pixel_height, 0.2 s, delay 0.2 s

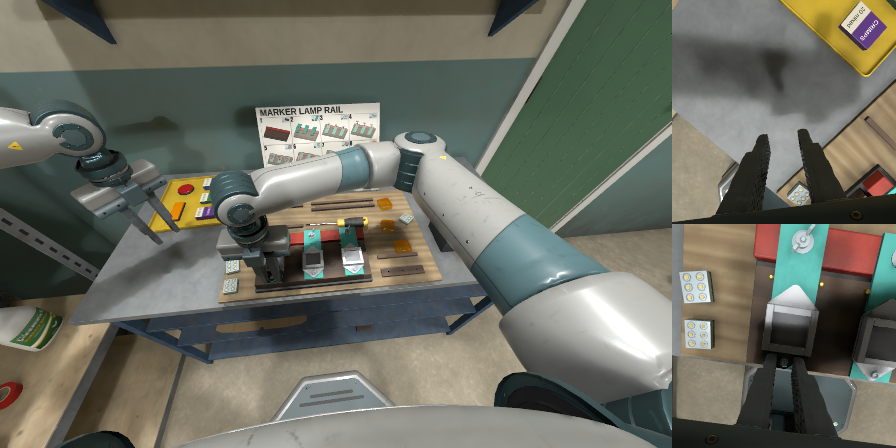R -159 502 263, -1 100 0, 99 1 10, 18. L -415 426 341, 0 100 0, 53 0 85, 33. Base. Camera 574, 0 76 66, 100 0 0

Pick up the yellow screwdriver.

R266266119 L164232148 B500500500
